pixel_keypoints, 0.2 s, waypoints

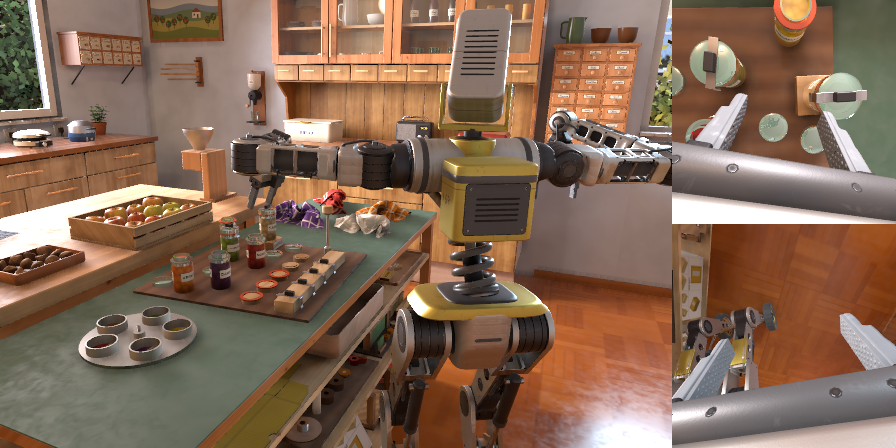R 637 -87 1499, -1 96 28, 99 -2 11, 110. L -235 -68 1590, -33 82 46, 57 -22 79, 73. Base. Camera 555, 1 -96 -28

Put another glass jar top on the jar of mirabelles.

R720393500 L443433498441479497423488495 B500500500
